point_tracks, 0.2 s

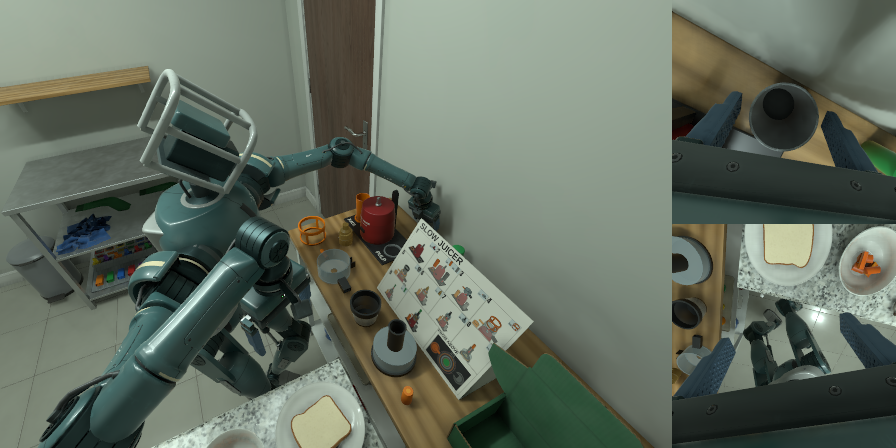R -97 185 614, 4 76 64, -61 53 -59, 110. L 352 -10 1288, 30 55 78, 66 47 -59, 84. Base. Camera 939, -4 -76 -65
0: (272.1, 280.7, 0.536)
1: (305.7, 299.5, 0.652)
2: (256.4, 349.5, 0.575)
10: (422.3, 202.2, 1.194)
11: (436.6, 226.9, 1.257)
12: (414.7, 214.5, 1.318)
base: (0.000, 0.000, 0.000)

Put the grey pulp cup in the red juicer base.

10: (422.3, 202.3, 1.194)
11: (433.2, 225.0, 1.266)
12: (417.7, 216.2, 1.309)
